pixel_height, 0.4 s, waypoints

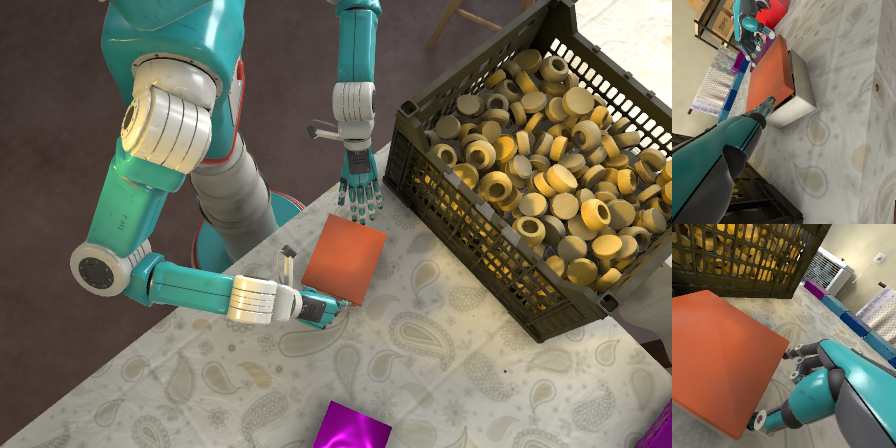R -9 860 184, 18 91 38, 92 -2 -40, 41, tips 8 -5 81, 11 64 83, 4 29 49, -7 26 44, -14 26 39. L 32 879 378, 1 100 -4, -13 4 99, 19, tips 36 -68 49, 18 -94 65, 5 -101 67, -12 -96 64, -27 -82 55. Camera 929, 0 94 34, 100 0 0

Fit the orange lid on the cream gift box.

R329295069500499500498t509500500i503498500m500500500r500500499l500500500 L352188051500502500504t500500500i500495493m505496495r500500500l501501500
